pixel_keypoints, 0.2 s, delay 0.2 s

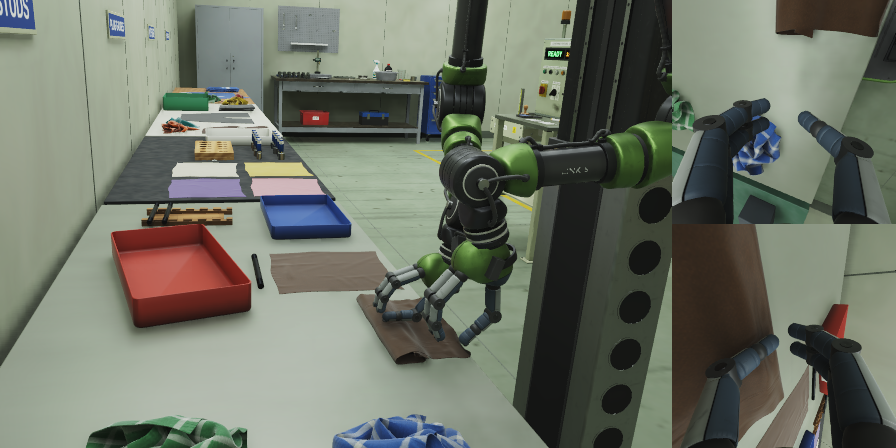R 92 156 1080, -84 54 -2, -50 -79 -35, 10, tips 0 -14 145, 12 13 147, -12 14 147. L 172 159 871, -35 92 21, 92 28 29, 31, tips 0 24 146, 12 -23 146, -12 -23 146. Base. Camera 1316, 4 -96 -29

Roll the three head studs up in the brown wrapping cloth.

R603573501553637502544616500t500500500i500500500m500500500 L647549500630664501599651499t500501500m500500500 B500500500
